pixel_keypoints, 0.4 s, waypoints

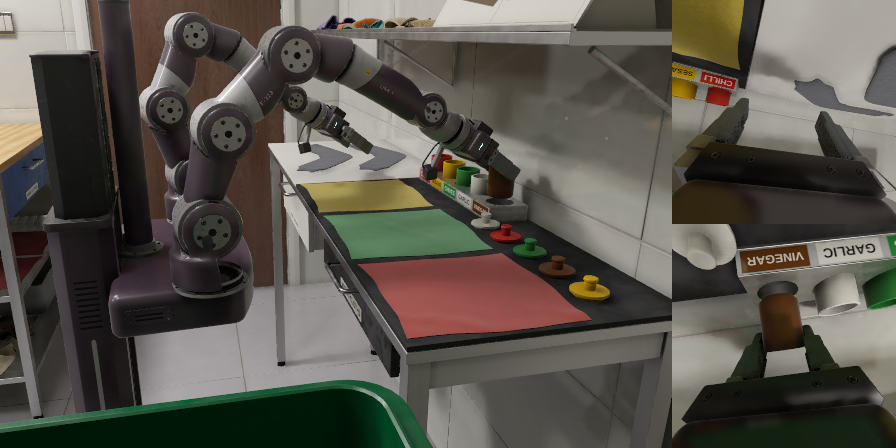R 333 -109 1171, 77 45 46, -36 -29 89, 51. L 53 -207 1519, 72 43 55, -48 -27 83, 94. Base. Camera 1208, 0 -95 -31

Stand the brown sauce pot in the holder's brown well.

R623371502673422504654412499 L486342500508375500531385500 B500500500
